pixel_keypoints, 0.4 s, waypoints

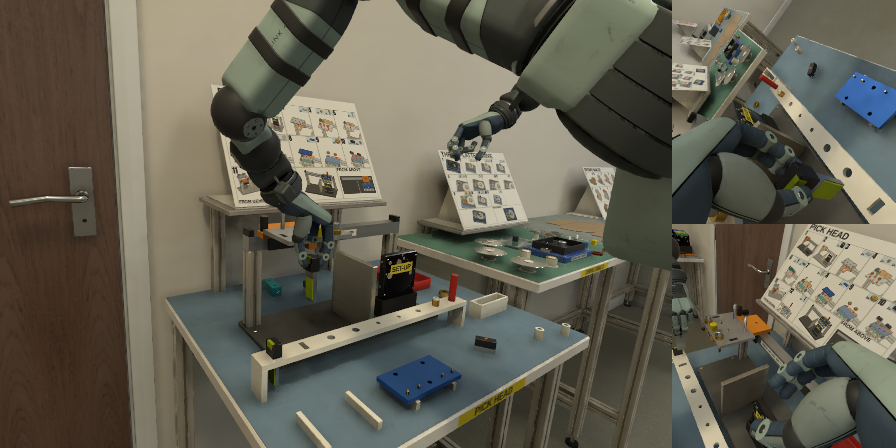R 281 -148 816, -29 89 -35, -91 -14 39, 29, tips 12 18 105, 20 60 105, 5 61 105, -8 34 55. L -39 59 626, -6 98 21, -80 8 -60, 11, tips 13 -26 104, 20 -50 105, 6 -50 106, -9 -34 49. Base. Camera 401, 5 -98 -21

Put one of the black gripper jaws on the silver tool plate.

R639329501643397499616394502t500500499m500500500r500500500 L501364547491472551501471539t501487496i499506498m499507497r500499499 B500500500
